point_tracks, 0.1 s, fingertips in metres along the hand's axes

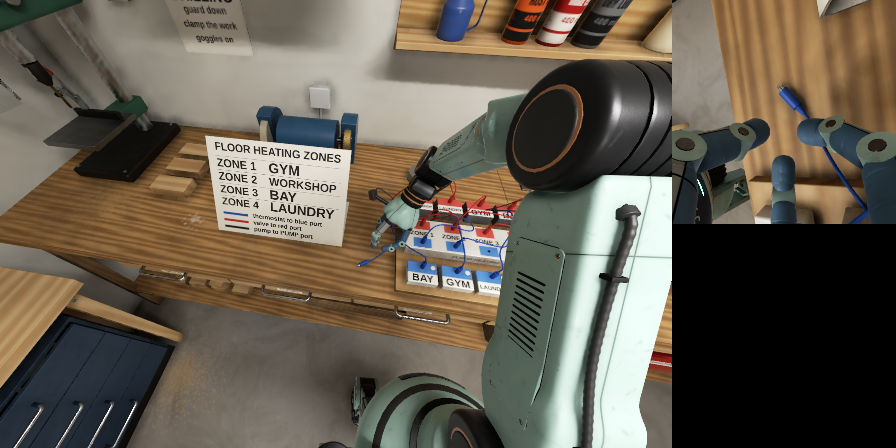R 123 55 677, -43 74 53, 70 -10 71, 24, tips 0 -20 146, 17 10 146, -17 10 146. Base. Camera 675, 0 -58 -82
0: (402.5, 210.0, 0.614)
1: (373.7, 243.5, 0.661)
2: (382.4, 241.0, 0.692)
3 thumb: (0.000, -0.020, 0.146)
4 index: (0.017, 0.010, 0.146)
5 middle: (-0.017, 0.010, 0.146)
base: (0.000, 0.000, 0.000)

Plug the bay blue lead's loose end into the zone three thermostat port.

0: (404.4, 213.9, 0.618)
1: (373.3, 244.2, 0.670)
2: (382.8, 243.0, 0.699)
3 thumb: (0.000, -0.021, 0.147)
5 middle: (-0.017, 0.009, 0.147)
